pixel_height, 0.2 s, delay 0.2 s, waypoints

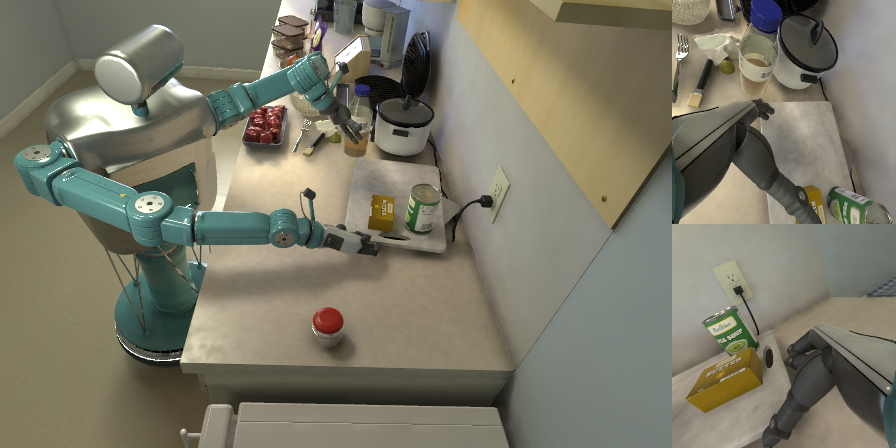R 129 722 766, 59 44 68, 75 1 -66, 68, tips -1 -22 116, 21 42 64, 5 80 126. L 115 591 1013, 72 49 -50, -9 -64 -76, 96, tips 15 36 106, 21 -130 107, 4 -130 108. Camera 760, 5 67 74, 100 -7 0

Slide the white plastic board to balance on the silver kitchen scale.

R366233038500500500497t499500500i500500500m499495498 L361136169501500500500t501500500i500500500m500500500
